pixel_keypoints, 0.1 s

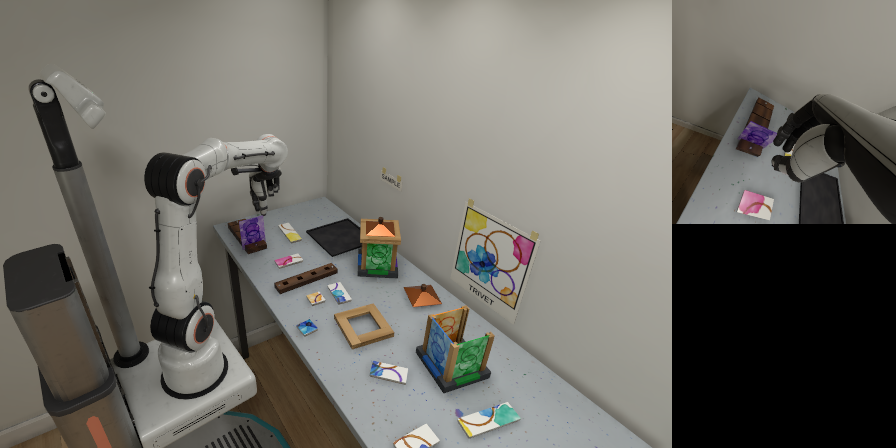R -266 -57 1463, 0 87 50, -36 -46 81, 15, tips 21 48 177, 34 85 178, 9 85 178, -14 57 94, -30 55 85. Base. Camera 903, 2 -86 -51

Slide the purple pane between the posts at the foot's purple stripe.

R414429527420478525416470529t500500500m500500500r500500499l500500500
